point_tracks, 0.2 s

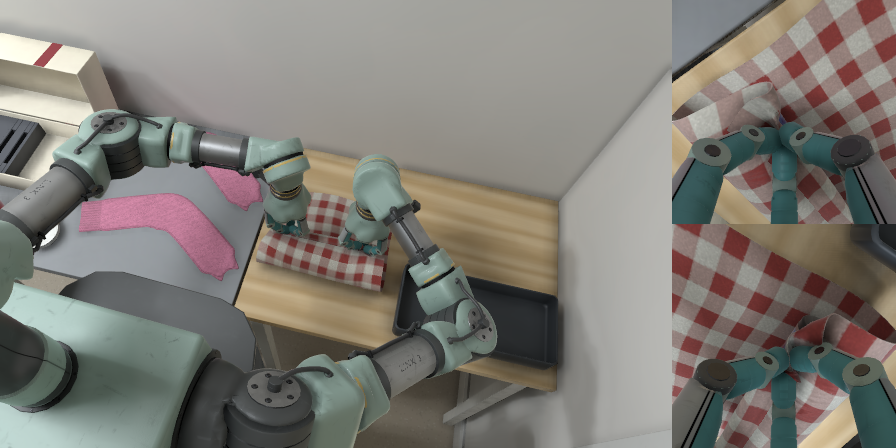R 60 42 1045, -4 48 88, -25 85 -47, 3, tips 0 -4 146, 8 8 146, -12 6 141. L -100 5 1061, -4 48 88, 25 -84 47, 0, tips 0 5 147, 3 -8 145, -8 -4 141. Base. Camera 1010, 4 -48 -87
0: (369.1, 214.8, 0.940)
1: (364.7, 238.1, 1.050)
2: (362.3, 247.5, 1.040)
3: (0.000, -0.004, 0.146)
4: (0.008, 0.008, 0.146)
5: (-0.012, 0.006, 0.141)
10: (285.9, 195.5, 0.956)
11: (289.9, 221.2, 1.066)
12: (287.1, 229.1, 1.056)
13: (0.000, 0.005, 0.147)
14: (0.003, -0.008, 0.145)
15: (-0.008, -0.004, 0.141)
base: (0.000, 0.000, 0.000)

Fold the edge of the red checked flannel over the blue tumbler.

0: (369.9, 211.8, 0.932)
1: (365.2, 236.2, 1.042)
2: (363.0, 244.8, 1.032)
3: (0.000, 0.009, 0.138)
4: (-0.008, -0.005, 0.135)
5: (-0.006, 0.004, 0.138)
10: (285.9, 191.4, 0.946)
11: (290.0, 217.7, 1.056)
12: (287.0, 226.1, 1.046)
13: (0.000, -0.010, 0.138)
14: (-0.010, 0.005, 0.135)
15: (-0.003, -0.002, 0.138)
